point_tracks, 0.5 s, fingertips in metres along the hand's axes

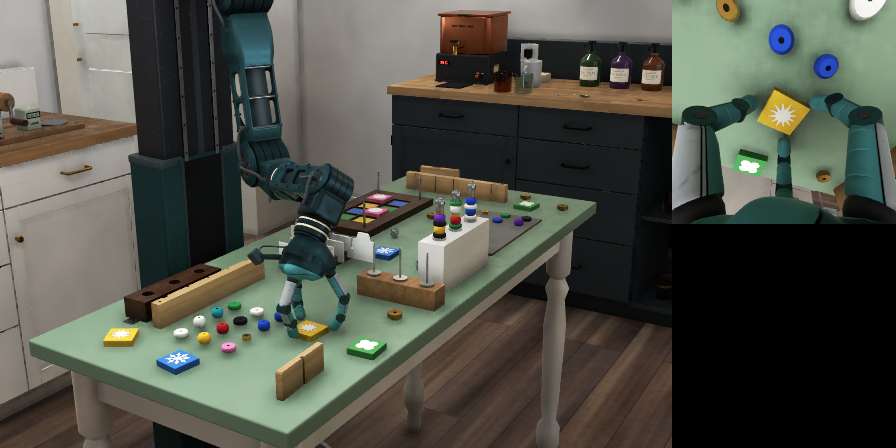R -48 173 1513, 2 95 30, 61 -25 76, 69, tips 0 -42 152, 37 22 152, -37 21 152. Base. Camera 644, -2 -95 -30
0: (306.1, 256.7, 1.478)
1: (292.0, 329.3, 1.480)
2: (323.6, 312.4, 1.547)
3 thumb: (0.000, -0.042, 0.152)
4 index: (0.037, 0.022, 0.152)
5 middle: (-0.037, 0.021, 0.152)
base: (0.000, 0.000, 0.000)

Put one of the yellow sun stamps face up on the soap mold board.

0: (306.2, 261.0, 1.480)
1: (295.6, 331.5, 1.490)
2: (320.3, 318.2, 1.542)
3 thumb: (0.000, -0.032, 0.151)
4 index: (0.027, 0.015, 0.150)
5 middle: (-0.026, 0.015, 0.150)
